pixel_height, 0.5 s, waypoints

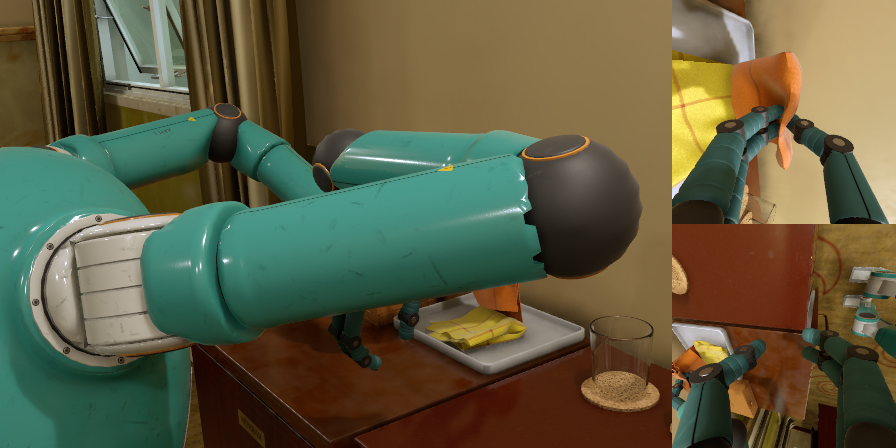R 32 366 826, 13 95 28, -82 26 -51, 40, tips 0 -29 146, 12 28 147, -12 28 147. L 205 399 1180, 82 36 46, 31 -93 18, 0, tips 0 9 147, 12 -7 148, -12 -8 148. Base. Camera 520, -2 26 97, 100 7 0

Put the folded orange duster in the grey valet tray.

R386340154500500500501t500500500i500500500m500500500 L466280099492500515500t500485492i500511495m500513494 B500500500
